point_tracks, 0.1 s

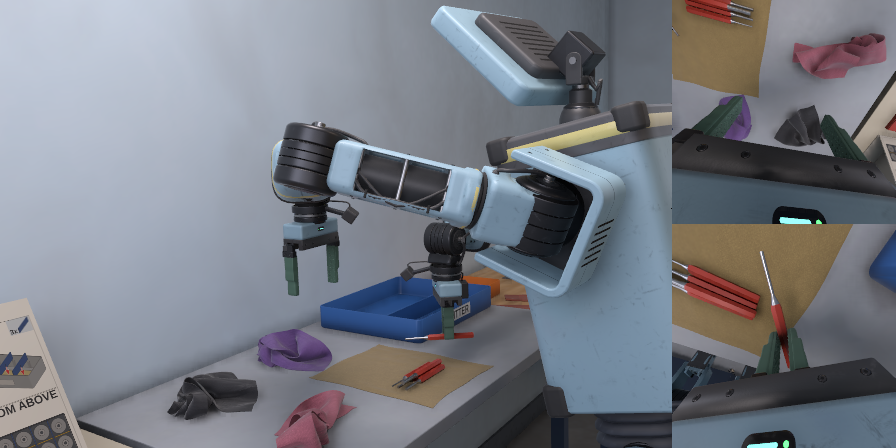R 246 238 1577, 5 99 14, -1 -14 99, 13. L -43 113 1388, 5 99 14, -61 14 -78, 110. Base. Camera 534, -5 -99 -14
0: (445.4, 277.8, 1.560)
1: (448.4, 333.5, 1.560)
2: (445.9, 329.2, 1.593)
10: (309.6, 220.1, 1.371)
11: (290.8, 288.7, 1.337)
12: (333.3, 275.0, 1.439)
base: (0.000, 0.000, 0.000)

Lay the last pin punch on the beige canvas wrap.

0: (439.0, 279.2, 1.542)
1: (442.4, 334.5, 1.550)
2: (439.4, 331.9, 1.569)
10: (309.5, 220.1, 1.371)
11: (290.7, 288.7, 1.336)
12: (333.2, 275.0, 1.438)
